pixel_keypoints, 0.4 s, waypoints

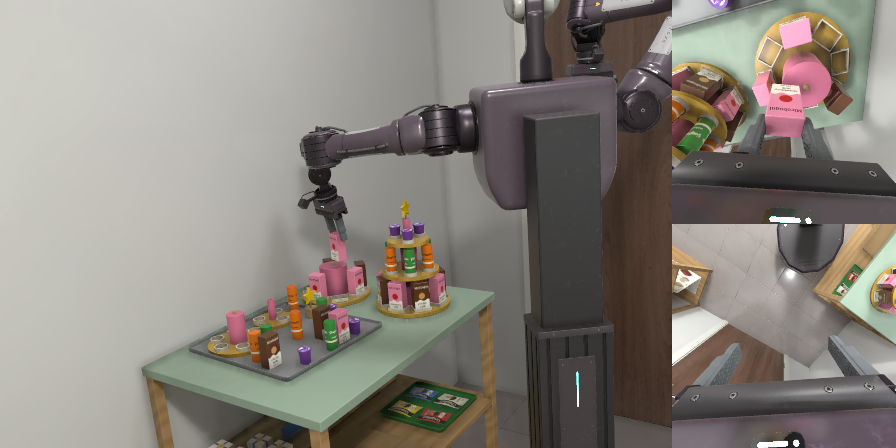R 696 -318 1897, 10 97 23, -99 10 1, 110. L 8 35 2109, 27 90 34, -54 -15 83, 43. Base. Camera 730, -10 -97 -23

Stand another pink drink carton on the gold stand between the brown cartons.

R750259500 L499456534501506531514509540 B500500500
